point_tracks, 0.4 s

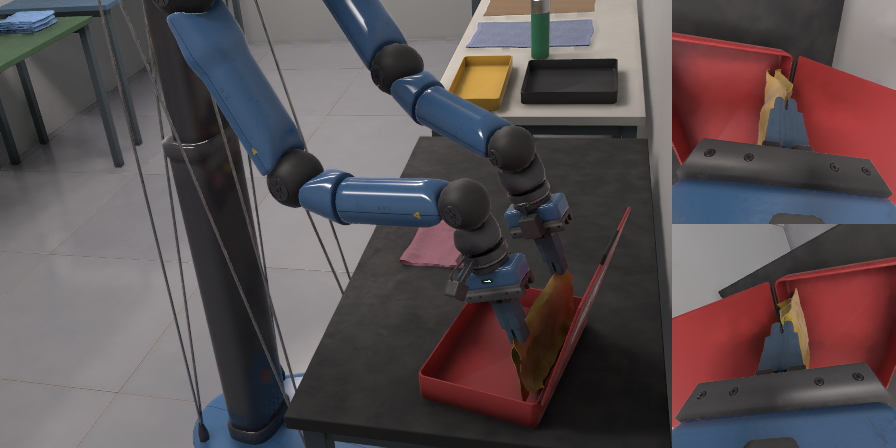R 277 165 1260, 41 87 28, -77 16 62, 2. L 378 71 1410, 41 87 28, 77 -16 -62, 2. Base. Camera 923, -11 -87 -48
0: (489.0, 264.3, 1.227)
1: (523.9, 331.0, 1.254)
2: (510.5, 332.2, 1.267)
10: (532.4, 203.1, 1.377)
11: (562.7, 263.8, 1.404)
12: (550.5, 265.5, 1.417)
base: (0.000, 0.000, 0.000)

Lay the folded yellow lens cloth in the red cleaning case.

0: (467.5, 290.9, 1.271)
1: (491.5, 355.5, 1.309)
2: (479.8, 354.8, 1.320)
10: (511.9, 228.6, 1.421)
11: (532.3, 288.2, 1.459)
12: (521.3, 288.1, 1.471)
